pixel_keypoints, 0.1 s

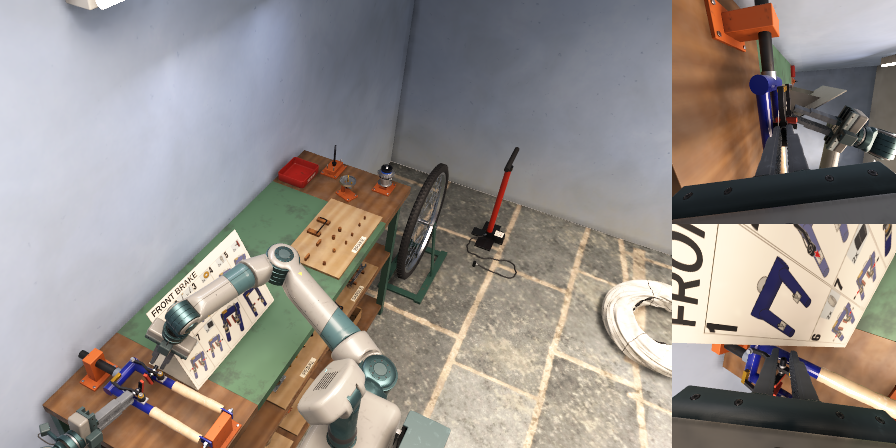R -511 398 1694, -44 60 67, 85 52 9, 20. L -575 481 1613, 50 -40 77, 7 -86 -50, 10. Base. Camera 1568, 6 -75 -66

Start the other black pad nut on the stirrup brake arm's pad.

R334669480317695480330704482 L259809504291756502293763499 B500500500
